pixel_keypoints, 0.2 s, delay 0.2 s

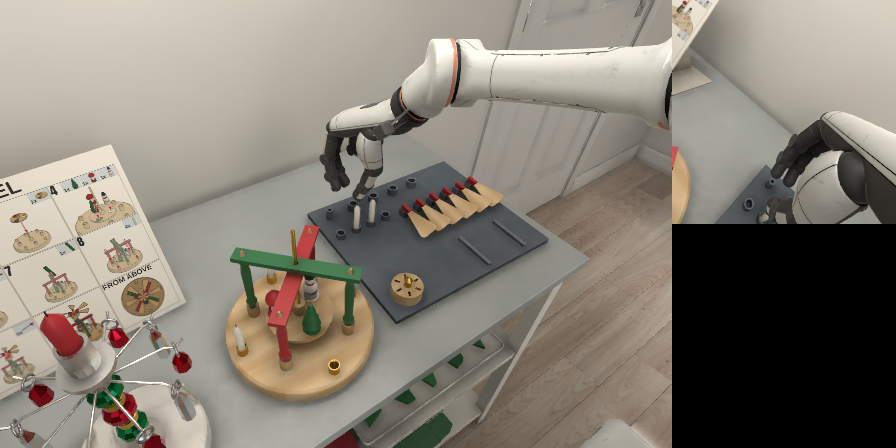R 25 -72 799, -8 74 67, -71 -52 48, 24, tips 21 43 176, 34 89 178, 9 89 178, -14 57 94, -30 55 85. Base. Camera 644, 1 -73 -68

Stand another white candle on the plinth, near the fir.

R529372544529463538514441546t500500500m500500500r500500500l500500500 B500500500
